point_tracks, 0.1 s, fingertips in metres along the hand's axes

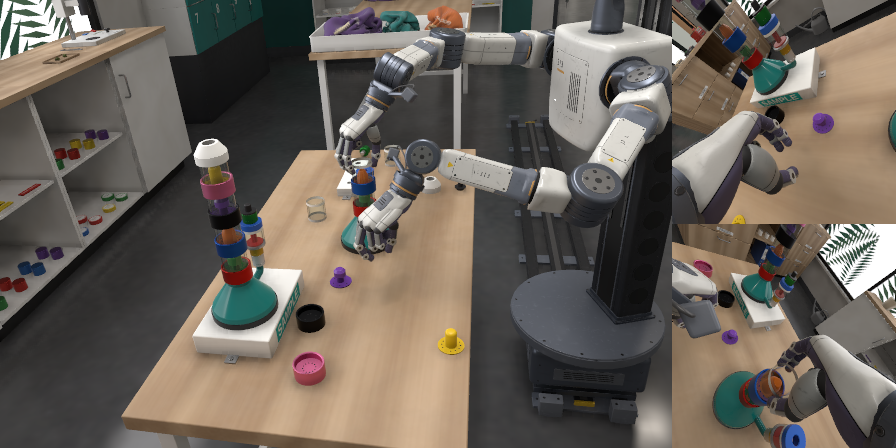R 60 -139 1342, 10 87 48, -91 28 -32, 45, tips 15 16 124, 24 76 125, 7 76 126, -10 43 56, -22 42 51. L 90 56 1213, 10 87 49, 93 -26 27, 30, tips 15 -24 124, 24 -69 125, 6 -69 125, -10 -40 66, -21 -39 60. Camera 756, -10 -86 -49
0: (356.8, 114.7, 1.285)
1: (372.9, 160.6, 1.352)
2: (348.4, 167.3, 1.332)
3 thumb: (0.015, 0.016, 0.124)
4 index: (0.024, 0.076, 0.125)
5 middle: (0.007, 0.076, 0.126)
6 ring: (-0.010, 0.043, 0.056)
7 little: (-0.022, 0.042, 0.051)
10: (374.0, 199.1, 1.155)
11: (388.2, 246.1, 1.220)
12: (366.9, 252.5, 1.207)
13 thumb: (0.015, -0.024, 0.124)
14 index: (0.024, -0.069, 0.125)
15 middle: (0.006, -0.069, 0.125)
16 ring: (-0.010, -0.040, 0.066)
17 little: (-0.021, -0.039, 0.060)

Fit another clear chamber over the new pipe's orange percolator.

0: (356.8, 114.7, 1.285)
1: (374.2, 160.2, 1.354)
2: (347.0, 167.7, 1.331)
3 thumb: (0.015, 0.012, 0.124)
4 index: (0.024, 0.081, 0.125)
5 middle: (0.007, 0.081, 0.126)
6 ring: (-0.010, 0.041, 0.056)
7 little: (-0.021, 0.042, 0.051)
10: (374.0, 199.1, 1.155)
11: (388.2, 246.1, 1.220)
12: (367.0, 252.4, 1.207)
13 thumb: (0.015, -0.025, 0.124)
15 middle: (0.006, -0.068, 0.125)
17 little: (-0.021, -0.039, 0.059)
